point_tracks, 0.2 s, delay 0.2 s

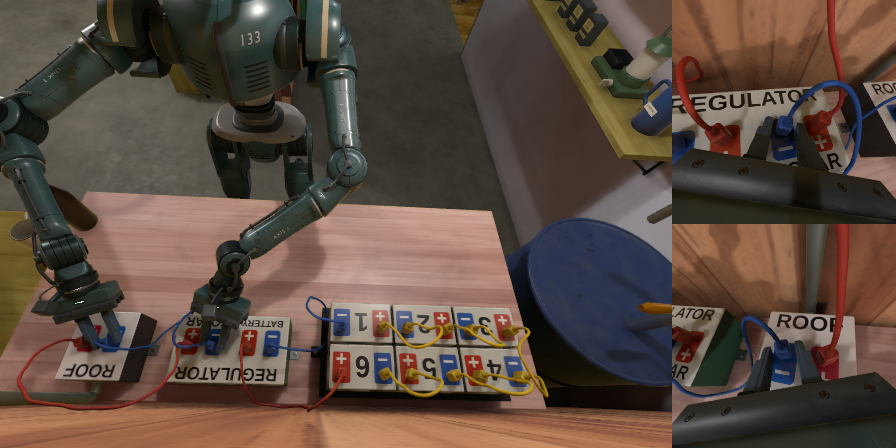R -499 252 660, 20 94 28, -94 26 -21, 31. L -272 262 669, -30 92 25, -93 -34 13, 31. Base. Camera 836, 6 -49 -87
0: (82.0, 290.3, 0.627)
1: (118.2, 334.9, 0.665)
2: (92.7, 342.8, 0.655)
10: (222.9, 295.0, 0.639)
11: (201.6, 337.3, 0.673)
12: (221.7, 346.3, 0.666)
base: (0.000, 0.000, 0.000)

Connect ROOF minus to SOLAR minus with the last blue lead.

0: (78.1, 285.4, 0.619)
1: (115.0, 330.8, 0.657)
2: (89.1, 338.6, 0.647)
10: (223.6, 290.4, 0.632)
11: (202.1, 333.4, 0.665)
12: (222.4, 342.4, 0.659)
